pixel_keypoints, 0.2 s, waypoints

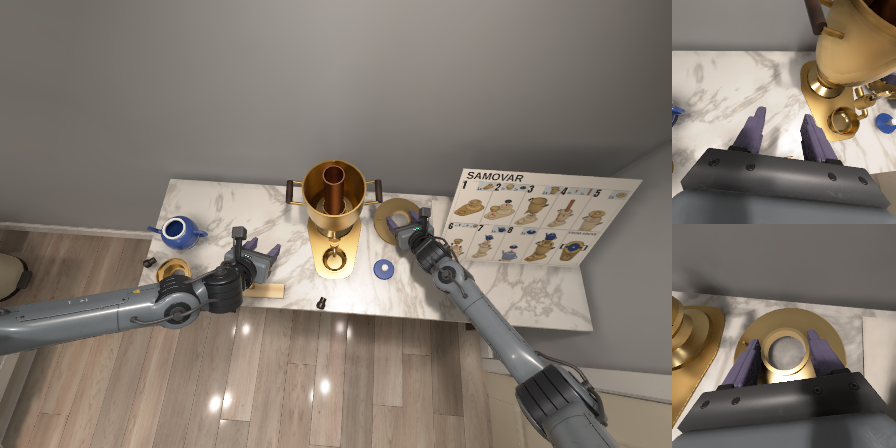R 198 -16 953, -22 -48 85, 96 -26 10, 64. L -177 59 785, 18 -32 93, 96 28 -8, 50. Base. Head 5 69. Camera 917, 0 -36 -93

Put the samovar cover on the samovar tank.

R581520500553495501574485500 L381566513421543509397528512 B500500500 E500500
